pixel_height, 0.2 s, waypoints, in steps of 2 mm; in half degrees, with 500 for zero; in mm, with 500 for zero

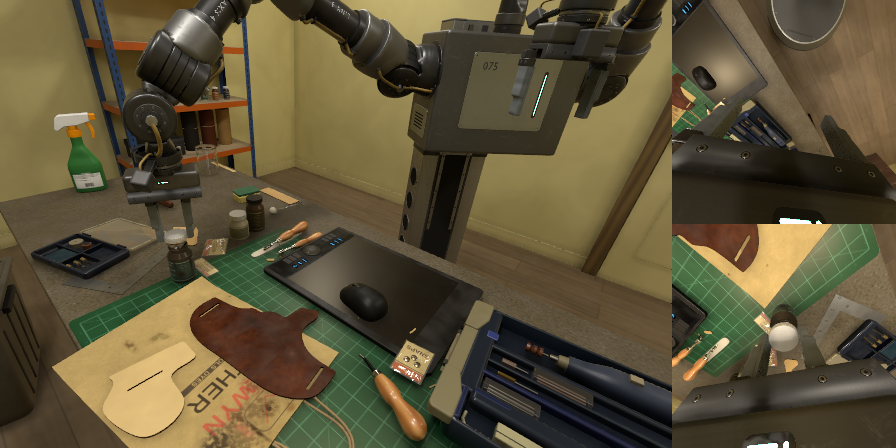R -280 311 515, 0 100 0, -92 0 -39, 38. L 363 67 566, 0 100 0, 100 0 8, 110. Camera 1167, 3 47 88, 100 -5 0

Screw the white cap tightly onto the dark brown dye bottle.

R176236423500500500490 L549108550
